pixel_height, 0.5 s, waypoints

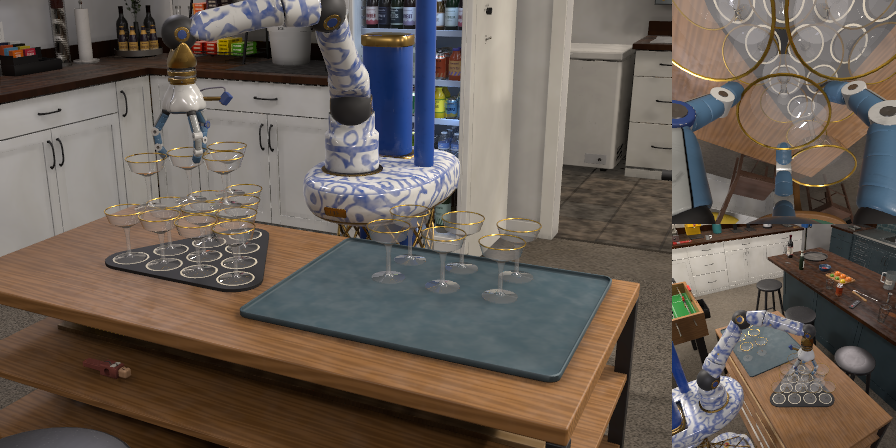R -328 401 1756, -1 100 1, -48 1 -88, 81, tips 0 -49 147, 43 24 147, -42 24 147. Base. Camera 633, -1 31 95, 100 2 0

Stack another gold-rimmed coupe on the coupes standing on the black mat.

R186150234500499500509t500496500i504502500m496502500 B500499500
